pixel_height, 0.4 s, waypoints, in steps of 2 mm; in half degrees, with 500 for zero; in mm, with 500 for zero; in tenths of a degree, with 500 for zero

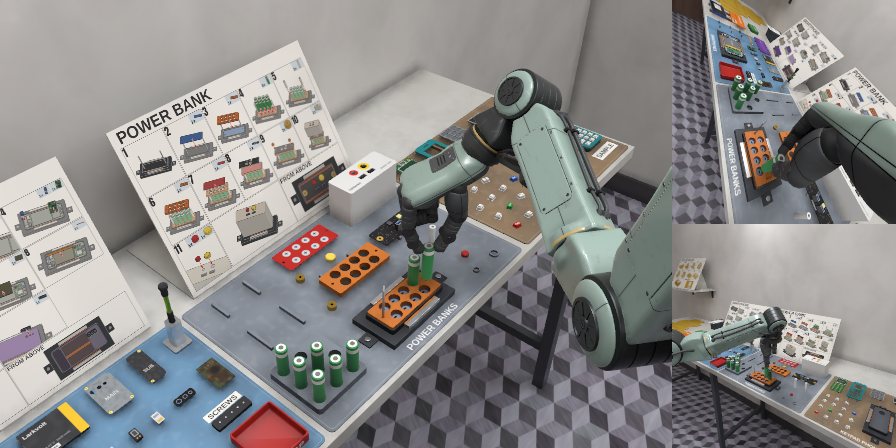R 120 719 823, -1 100 0, -100 -1 -4, 4, tips 19 39 149, 21 71 150, 8 54 76, -13 51 67. Base. Camera 1665, -2 64 77, 100 3 0

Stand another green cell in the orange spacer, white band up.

R426254461501500500496t501512497i502489496m500500500r500500500
